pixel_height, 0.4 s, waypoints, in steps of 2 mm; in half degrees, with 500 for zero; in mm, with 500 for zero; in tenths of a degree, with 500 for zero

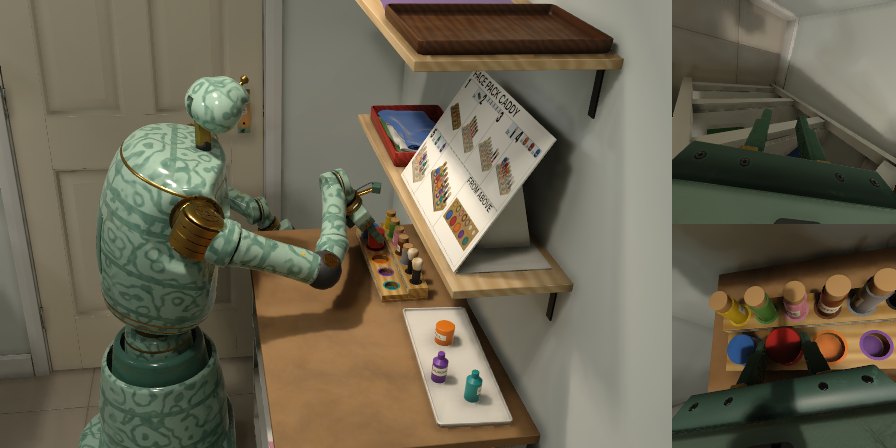R 152 1048 1867, 58 79 21, 31 2 -95, 44. L -82 1273 2098, 56 83 9, 81 -56 13, 35. Base. Camera 1896, 2 48 88, 100 -4 0

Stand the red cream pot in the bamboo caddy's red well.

R374235419500500500492 L293256311 B500500500
